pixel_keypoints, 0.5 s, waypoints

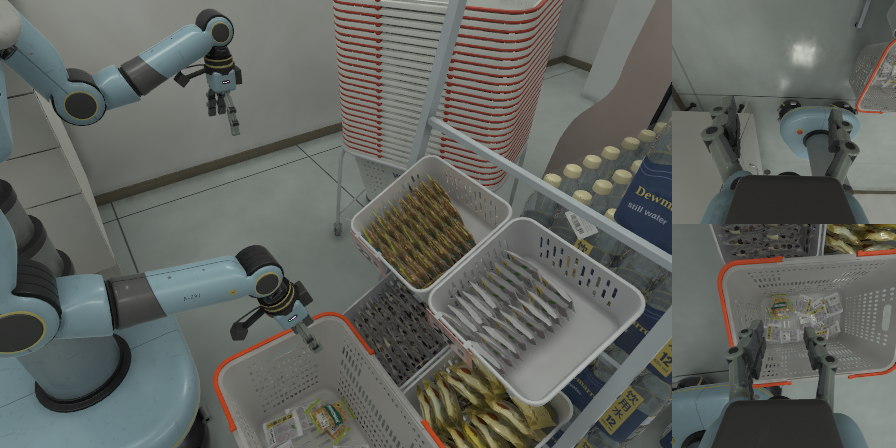R -52 223 862, 33 64 70, 48 53 -70, 52. L -277 -251 1095, -5 78 63, 53 55 -64, 104. Camera 1149, 0 -76 -65

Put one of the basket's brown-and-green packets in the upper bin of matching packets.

R453679595467697584482734589 L392381602400457593382424586
